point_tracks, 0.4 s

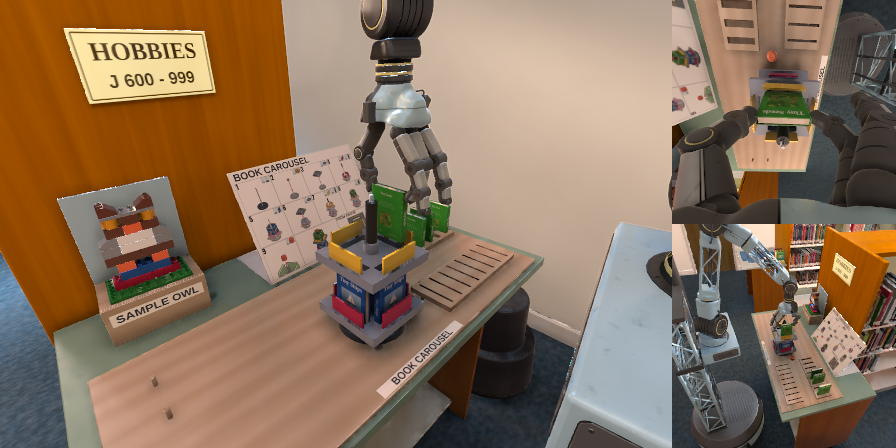R 101 -70 610, 4 91 42, 65 29 -70, 69, tips 0 -47 176, 30 94 176, 0 45 178, -30 94 176. Camera 499, -5 -90 -43
0: (391.8, 117.4, 0.560)
1: (372.2, 180.1, 0.642)
2: (409.5, 190.6, 0.579)
3: (0.000, -0.047, 0.176)
4: (0.030, 0.094, 0.176)
5: (0.000, 0.045, 0.178)
6: (-0.030, 0.094, 0.176)

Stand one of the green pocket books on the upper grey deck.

0: (391.0, 123.8, 0.564)
1: (374.4, 186.0, 0.641)
2: (405.2, 195.2, 0.589)
3: (0.000, -0.026, 0.172)
5: (0.000, 0.014, 0.171)
6: (-0.030, 0.095, 0.176)
